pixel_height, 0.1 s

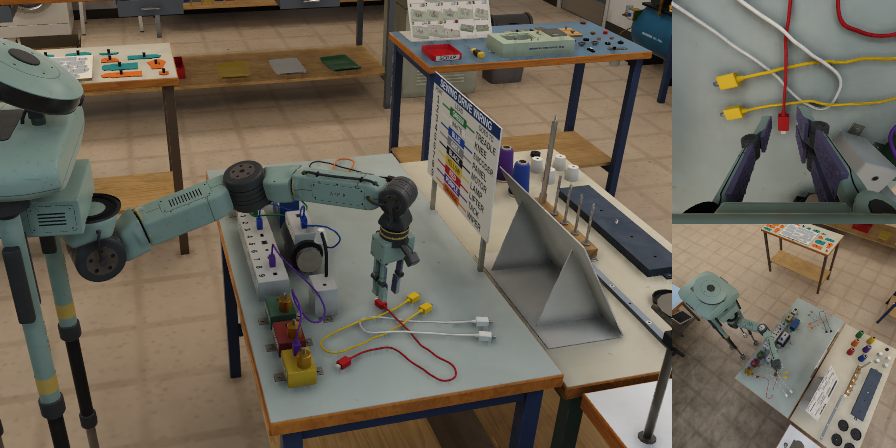R 132 993 1487, -4 100 6, -85 0 -52, 31. Base. Camera 1060, 1 49 87, 100 -1 0

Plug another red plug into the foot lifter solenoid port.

R384292049501501499500
